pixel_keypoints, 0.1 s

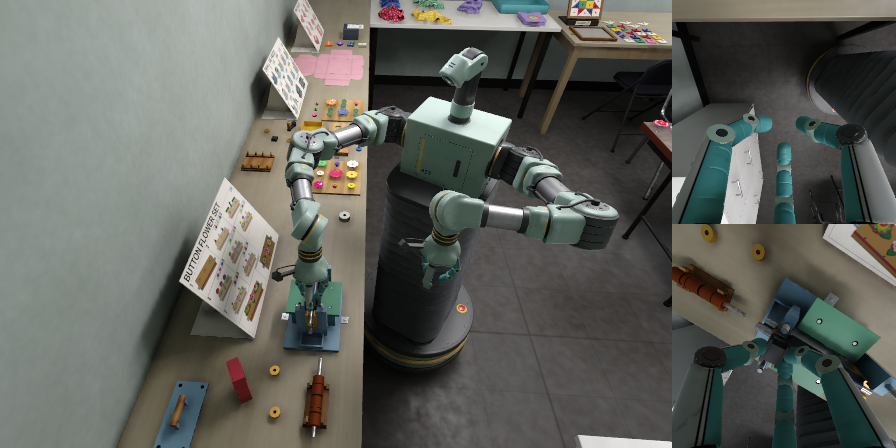R -67 202 1071, -2 82 57, 7 -56 82, 13, tips 0 -30 146, 5 4 145, -5 4 146. L 253 138 1031, 0 71 70, -44 -63 64, 32, tips 0 24 146, 21 -12 146, -21 -12 147. Base. Camera 1056, 0 -71 -70

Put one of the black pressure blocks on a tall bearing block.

R474559504473618498475602505t500525489i473483475m527483475 L604531500588566502602590497t500501500i500500500m501501500 B500500500
